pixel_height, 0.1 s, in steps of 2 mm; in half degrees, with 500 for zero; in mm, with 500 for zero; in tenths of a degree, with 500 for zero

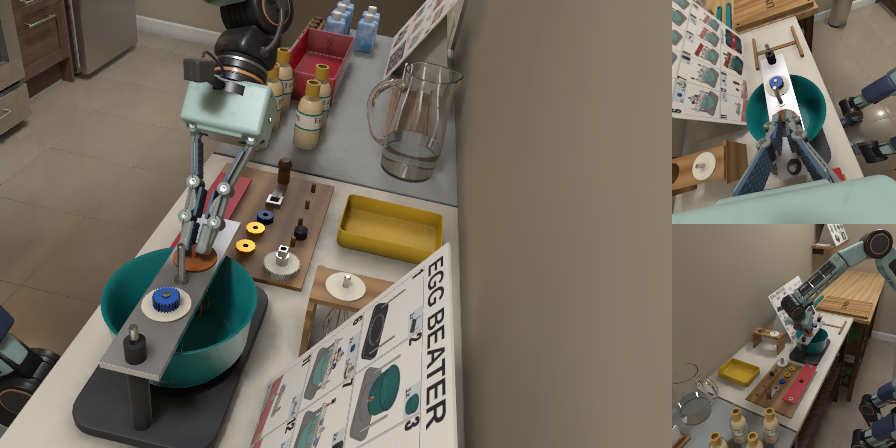R -98 407 497, -12 74 -66, -99 0 17, 6. Base. Camera 1380, 9 59 80, 99 -15 0

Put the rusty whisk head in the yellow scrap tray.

R197230490500500500494 B500500500
